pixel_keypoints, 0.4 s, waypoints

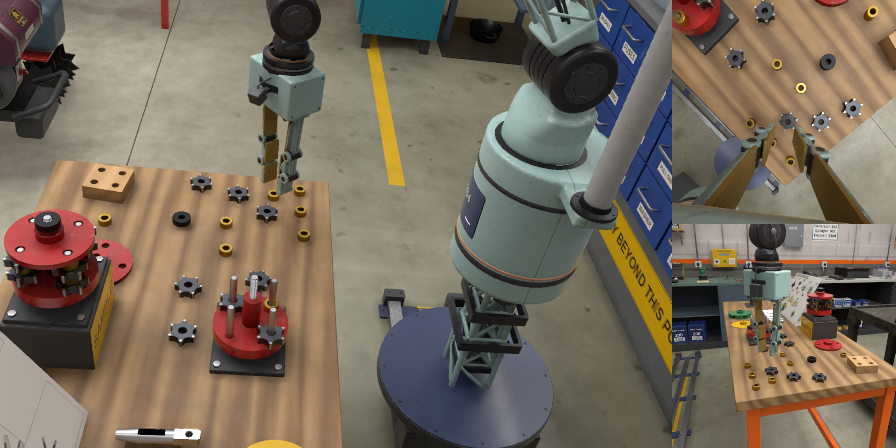R -115 -94 1399, -13 78 62, -67 -53 53, 37. Camera 924, 13 -77 -63

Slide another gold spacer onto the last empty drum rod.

R444356554448440553431420551
